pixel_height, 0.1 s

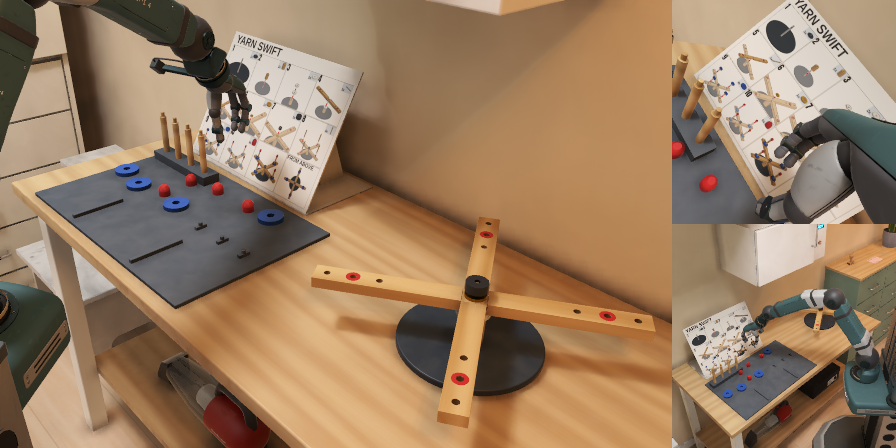R -203 497 1243, -1 100 0, 44 0 90, 46, tips 15 16 125, 24 78 125, 7 77 126. Base. Camera 655, 1 49 87, 100 -1 0

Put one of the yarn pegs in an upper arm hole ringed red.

R212122158500490500501t499499499i500500500m500500500
